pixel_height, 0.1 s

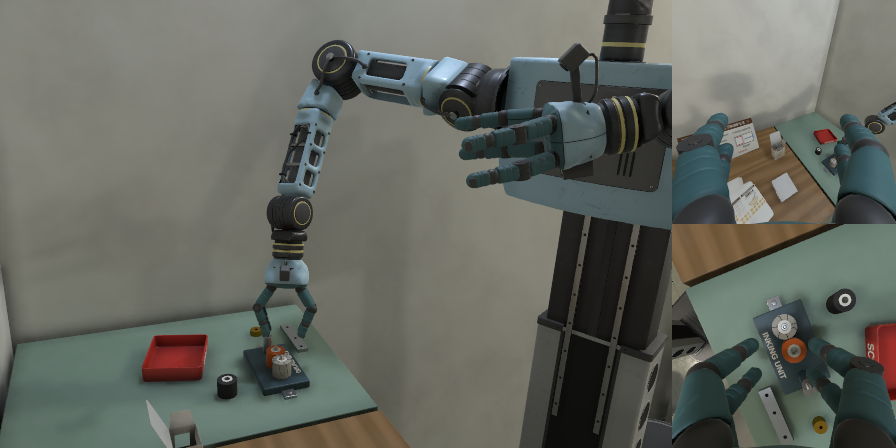R -79 526 1006, -1 96 -29, -100 -2 -2, 50, tips 18 -34 131, 19 33 131, -19 33 131, -19 -34 131. L 155 108 642, -96 22 14, 14 -3 99, 112, tips 19 66 131, 19 -66 131, -19 -66 131, -19 66 131. Camera 620, 1 30 95, 100 -4 0

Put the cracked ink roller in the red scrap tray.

R281340091488514498501t500499500i500501500m500501500r500500500 L471148512500500500500
